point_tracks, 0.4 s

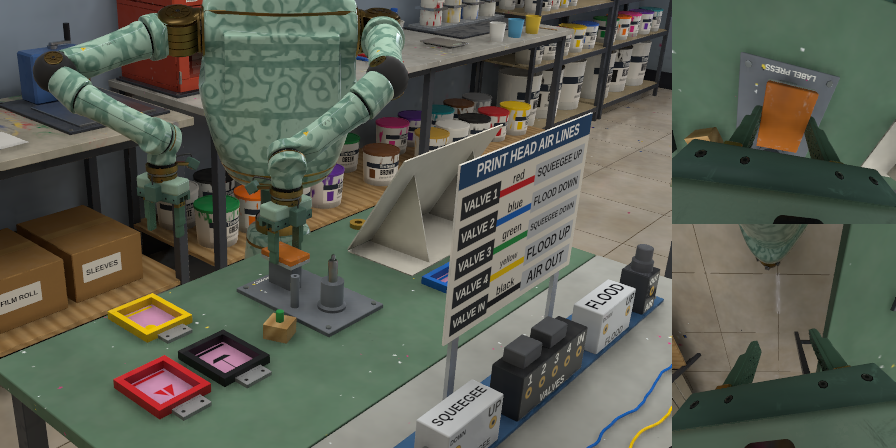R -381 9 1830, -2 92 38, 88 20 -43, 68. L -108 62 1746, -4 92 39, 67 -27 70, 58. Base. Camera 830, 3 -92 -39
0: (161.6, 176.3, 1.784)
1: (149.3, 223.0, 1.849)
2: (180.5, 230.9, 1.812)
10: (285.3, 199.8, 1.699)
11: (297.2, 246.8, 1.773)
12: (271.5, 257.5, 1.719)
base: (0.000, 0.000, 0.000)

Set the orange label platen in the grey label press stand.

10: (285.6, 201.8, 1.701)
11: (296.0, 249.3, 1.771)
12: (273.6, 258.7, 1.724)
